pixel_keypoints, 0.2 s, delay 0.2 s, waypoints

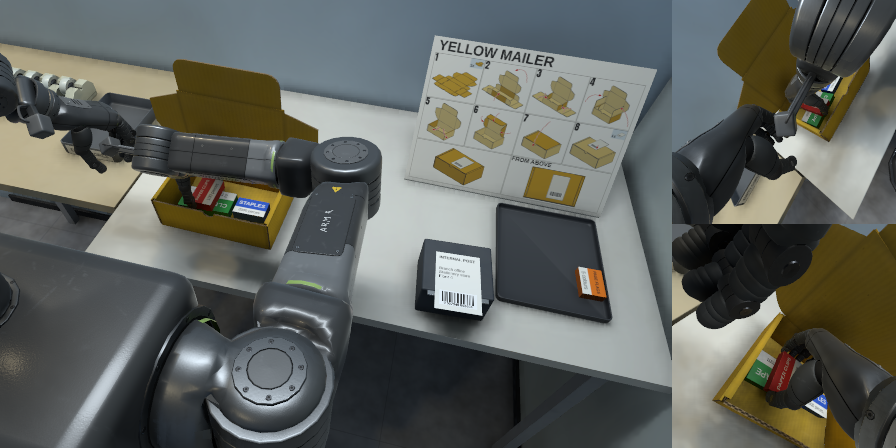R -275 -71 910, -3 63 78, 19 -76 62, 65, tips 16 6 124, 21 87 125, 3 86 125, -12 86 122, -27 83 109. L -396 -114 798, -3 64 77, -70 53 -47, 31, tips 14 -24 124, 21 -69 125, 4 -69 125, -12 -70 122, -28 -73 109. Base. Camera 712, 3 -64 -77

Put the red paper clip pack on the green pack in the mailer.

R351382504357470506372429501t500499500m500501500l500500500 L252319500264414499292393502t500500500i500501500l500500500 B499501500
